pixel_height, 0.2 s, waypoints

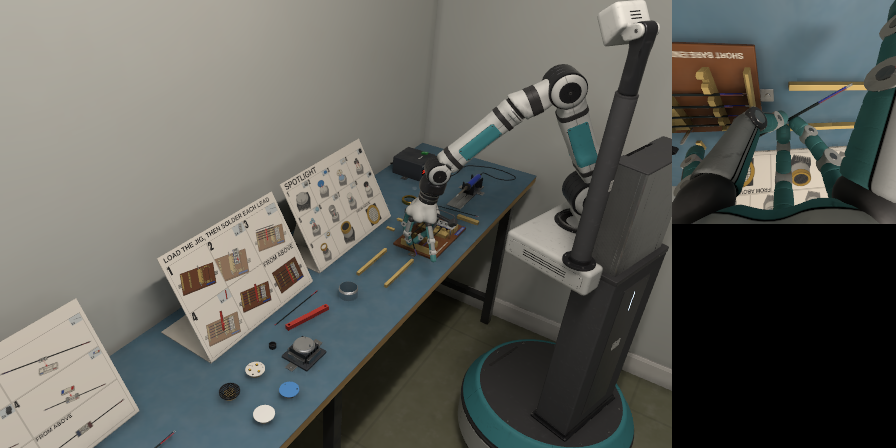R 259 1029 1539, -19 98 2, -98 -19 -5, 7, tips 0 -6 145, 116 -38 125, 9 11 149, -9 11 148, -109 -35 131. Base. Camera 1105, 1 53 84, 100 -1 0

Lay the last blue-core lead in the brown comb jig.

R423233078500531503493t500503498i500500500m500498499r500498499l499500499 B500500500
